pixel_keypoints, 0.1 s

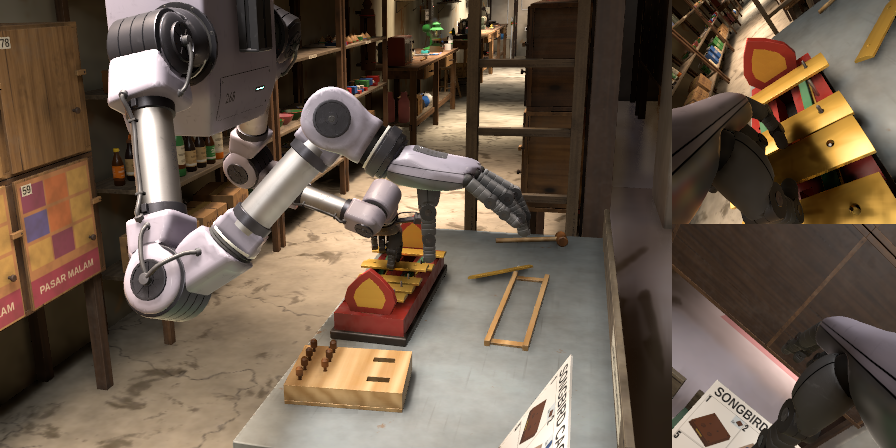R 168 17 938, 37 91 17, 91 -32 -25, 96, tips 15 -12 123, 26 105 124, 5 106 125, -16 106 122, -40 102 103. L 140 101 1871, 4 96 28, -15 29 -95, 20, tips 15 -22 110, 23 -69 111, 5 -45 62, -12 -43 56, -28 -40 51. Base. Camera 728, -3 -96 -29

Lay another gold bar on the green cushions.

R602383500 L555490501556563505557558497t505471485i498526484m500500500r500500500l500500500 B500500500
